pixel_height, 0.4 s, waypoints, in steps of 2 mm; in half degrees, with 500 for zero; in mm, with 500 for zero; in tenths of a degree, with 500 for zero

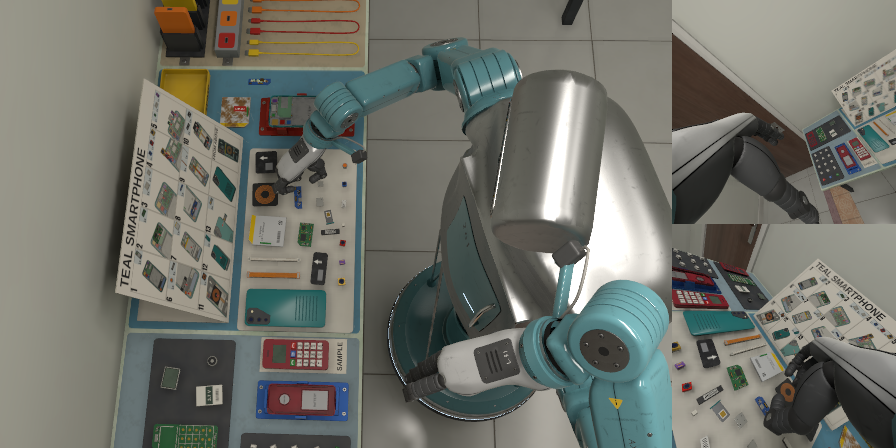R -117 1360 535, 5 99 -11, -91 0 -41, 18, tips 17 24 106, 17 70 108, 6 44 75. L 112 813 98, 0 100 0, 97 0 24, 96, tips 15 12 123, 21 -106 124, 4 -106 125. Base. Camera 2296, -3 95 32, 100 4 0

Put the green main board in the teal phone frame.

R301190467500507500497t500503499i500497499m500500500 L462369742
